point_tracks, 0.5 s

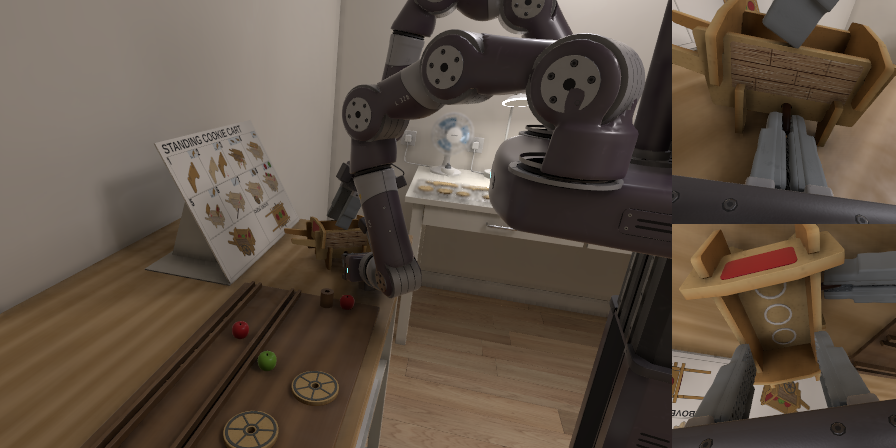R 6 -13 1023, -45 88 16, 32 33 -89, 53. L 31 78 996, -34 -4 94, 94 -5 33, 7. Base. Camera 432, 7 -94 -33
0: (362.9, 168.5, 1.003)
1: (332.6, 211.9, 1.055)
2: (343.3, 222.5, 0.990)
10: (372.4, 266.7, 0.884)
11: (355.1, 258.9, 1.001)
12: (343.7, 259.8, 0.992)
base: (0.000, 0.000, 0.000)

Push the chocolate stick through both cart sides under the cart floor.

0: (362.7, 170.5, 1.005)
1: (332.7, 214.0, 1.057)
2: (343.3, 224.6, 0.992)
10: (369.8, 264.1, 0.894)
11: (352.7, 256.6, 1.011)
12: (342.2, 257.4, 1.003)
